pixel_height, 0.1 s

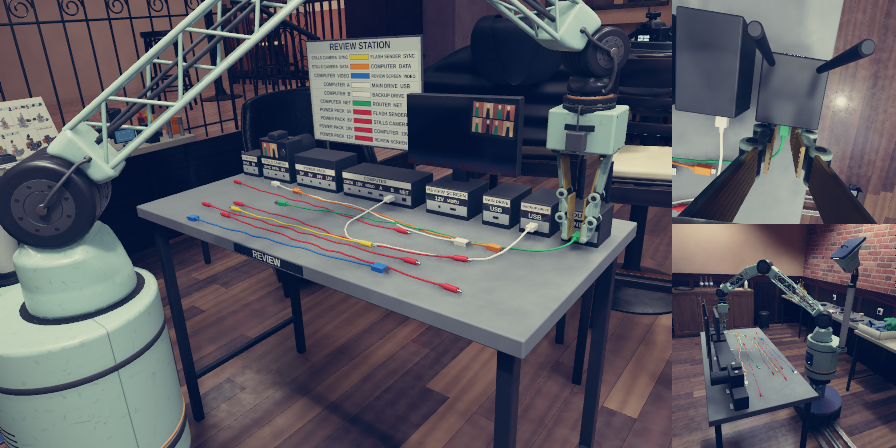R 453 421 985, 0 100 0, 74 0 -67, 22. Base. Camera 466, -3 36 93, 100 8 0

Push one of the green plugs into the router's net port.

R576226047500500500507 B500500500
